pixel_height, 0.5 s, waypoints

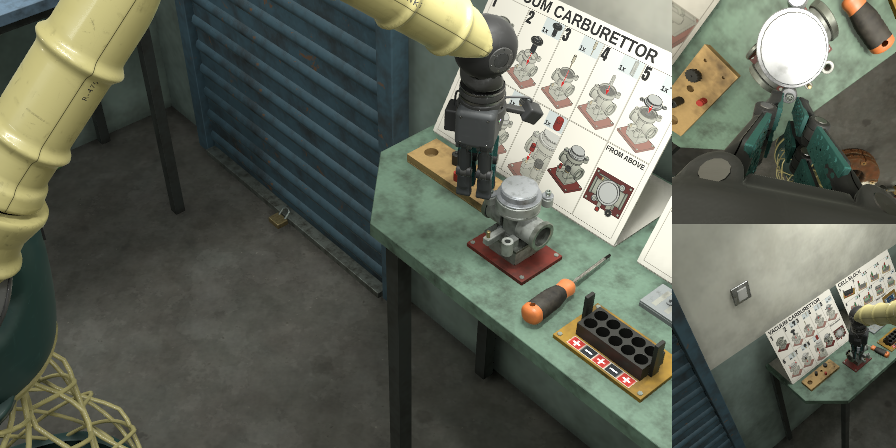R 163 914 1149, -1 100 0, -34 0 -94, 14. Camera 1051, -3 65 76, 100 5 0

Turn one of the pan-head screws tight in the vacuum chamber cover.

R478187138501393499486
